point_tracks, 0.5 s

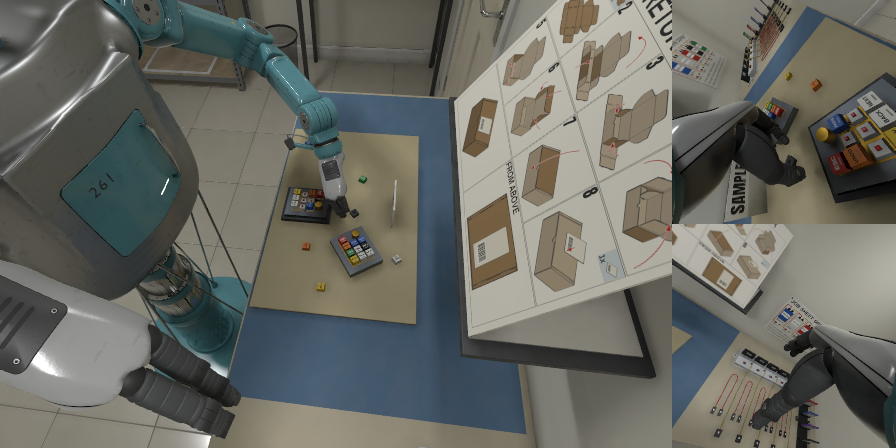R -132 107 281, 3 56 83, 95 25 -20, 96, tips 15 -12 123, 21 106 124, 4 106 125. L 14 -43 961, 26 51 82, -15 -82 55, 27, tips 15 -13 125, 15 -68 126, 6 -43 74. Base. Camera 818, -3 -56 -83
0: (37.4, 311.0, 0.182)
1: (80.6, 349.5, 0.293)
2: (220.8, 402.9, 0.270)
3: (0.015, -0.012, 0.123)
4: (0.021, 0.106, 0.124)
5: (0.004, 0.106, 0.125)
10: (326.9, 175.1, 0.862)
11: (339.3, 197.6, 0.974)
12: (342.4, 213.1, 0.947)
13: (0.015, -0.013, 0.125)
14: (0.015, -0.068, 0.126)
15: (0.006, -0.043, 0.074)
base: (0.000, 0.000, 0.000)

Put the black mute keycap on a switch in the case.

0: (37.5, 311.0, 0.182)
1: (80.6, 349.6, 0.293)
2: (220.9, 403.0, 0.270)
10: (319.7, 184.3, 0.857)
11: (340.2, 201.1, 0.966)
12: (345.8, 212.3, 0.947)
13: (0.015, -0.024, 0.125)
14: (0.014, -0.066, 0.126)
15: (0.006, -0.044, 0.074)
